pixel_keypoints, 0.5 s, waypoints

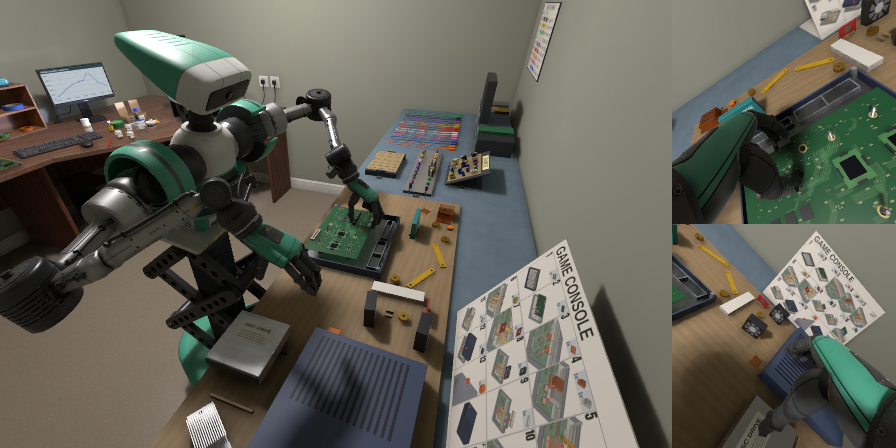R -98 110 670, 1 83 55, 98 9 -15, 96, tips 15 -12 123, 21 106 124, 4 106 125, -13 107 122, -28 104 102. L 86 -8 1062, -7 90 44, -93 -21 29, 56, tips 15 -12 125, 24 -83 125, 6 -83 125, -10 -42 56, -22 -41 51. Base. Camera 644, -1 -83 -55

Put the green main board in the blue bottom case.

R445507500t500500500i500500500m500500500r500500500l500500500 L530447507516496504534502508t503464491i499520497m499518497r500500500l501501501
